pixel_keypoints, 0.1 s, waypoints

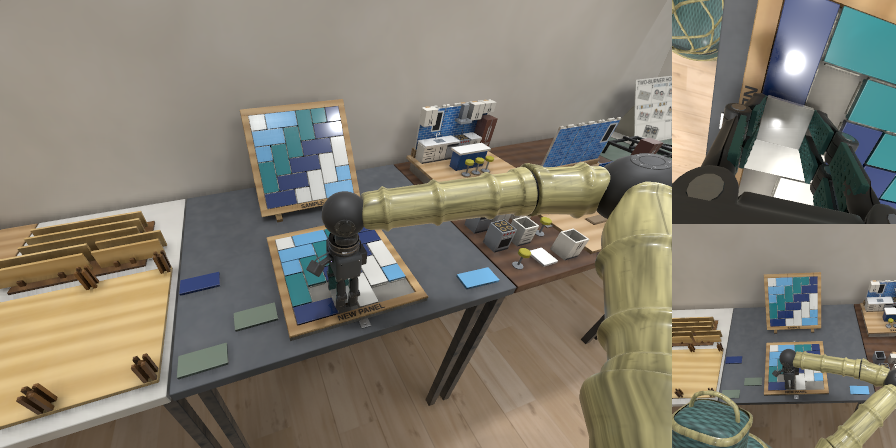R 15 161 718, 0 78 63, -31 -60 74, 47. Base. Camera 629, 0 -78 -63

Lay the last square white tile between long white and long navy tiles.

R511549498514616502506589493 B500500500
